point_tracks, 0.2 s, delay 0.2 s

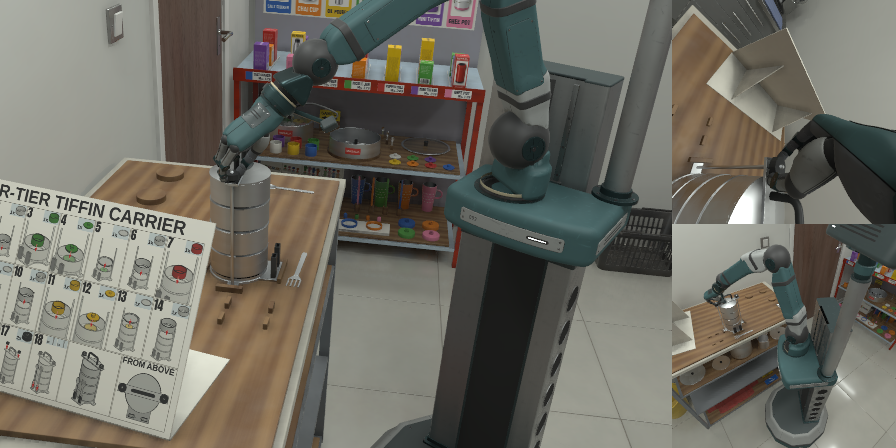R -179 -88 1220, -37 67 65, -69 27 -67, 10, tips 14 28 124, 16 63 125, 7 43 70. Base. Camera 1620, 6 -89 -45
0: (251.7, 119.0, 1.143)
1: (238.1, 170.1, 1.230)
2: (224.5, 173.9, 1.210)
3: (0.014, 0.028, 0.124)
4: (0.016, 0.063, 0.125)
5: (0.007, 0.043, 0.070)
base: (0.000, 0.000, 0.000)

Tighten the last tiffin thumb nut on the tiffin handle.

0: (231.1, 102.4, 1.175)
1: (236.4, 170.7, 1.225)
2: (224.7, 170.6, 1.221)
3: (0.018, 0.047, 0.118)
4: (0.019, 0.044, 0.119)
5: (0.007, 0.043, 0.065)
